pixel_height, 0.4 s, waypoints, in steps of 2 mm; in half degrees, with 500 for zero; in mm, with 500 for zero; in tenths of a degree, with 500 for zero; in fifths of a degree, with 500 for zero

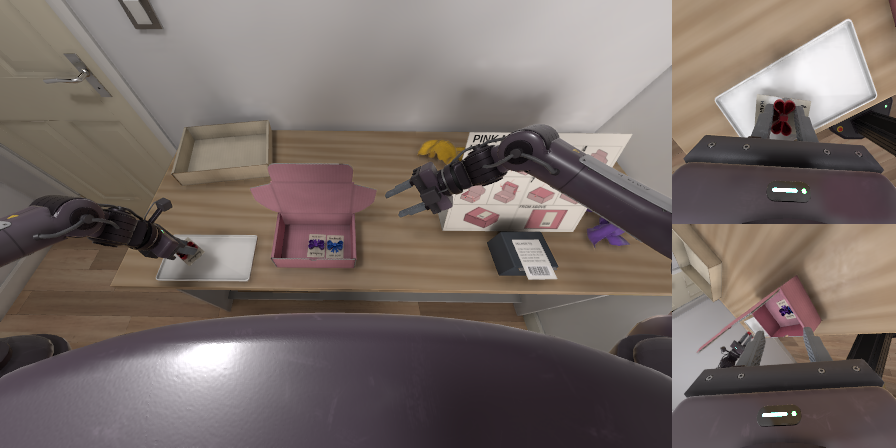R 160 503 351, -70 71 4, 61 63 -49, 55. L -434 626 280, 14 97 22, 83 1 -56, 30. Base. Head 0 60. Camera 1552, 0 87 50, 100 0 0

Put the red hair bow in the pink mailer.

R383185541474513538500 L218236472500549500498 B500500500
